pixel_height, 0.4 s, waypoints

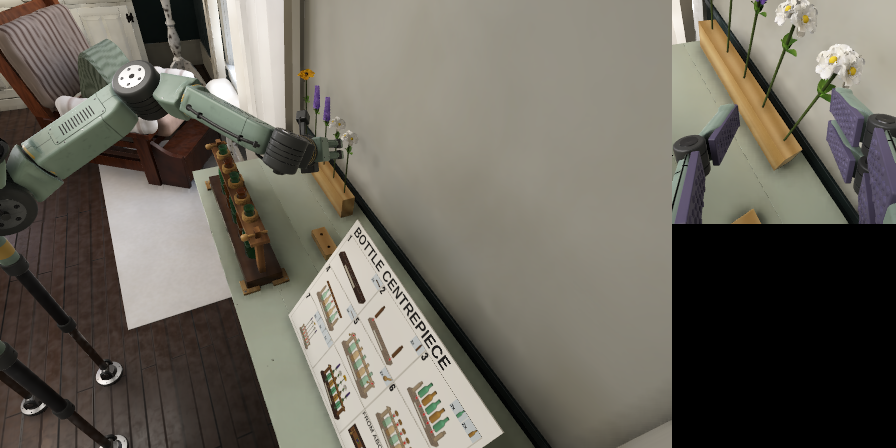R 3 529 794, 29 52 80, 94 -29 -16, 68. Base. Camera 781, 4 70 71, 100 -6 0

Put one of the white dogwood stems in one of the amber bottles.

R342147255524518527500 B500500500
